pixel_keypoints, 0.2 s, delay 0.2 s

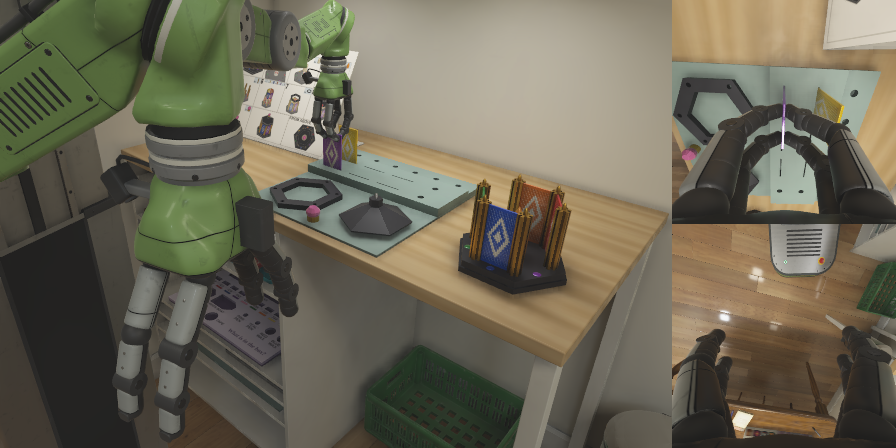R -91 96 411, -1 89 46, 45 -41 79, 126, tips 18 -74 147, 18 74 147, -18 74 147, -18 -74 147. L -8 -216 1256, -1 88 47, 65 -35 68, 0, tips 18 5 145, 18 -6 146, -18 -7 145, -18 5 145. Base. Camera 501, 1 -89 -46

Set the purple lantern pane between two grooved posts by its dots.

R367475499315776499435608499 L497281494499356495494358495t500470478i500543463m500543464r500457464 B500500500
